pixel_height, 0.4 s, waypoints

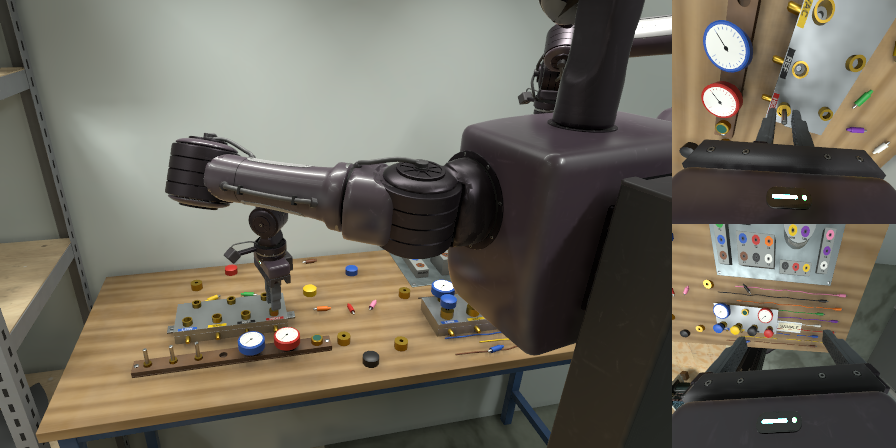R 474 329 1027, 0 100 0, 93 0 38, 110. L -138 604 877, 0 100 0, -45 0 89, 22. Base. Camera 673, 0 42 91, 100 -1 0

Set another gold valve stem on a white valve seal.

R537166344 L265287113500501500500 B500500500
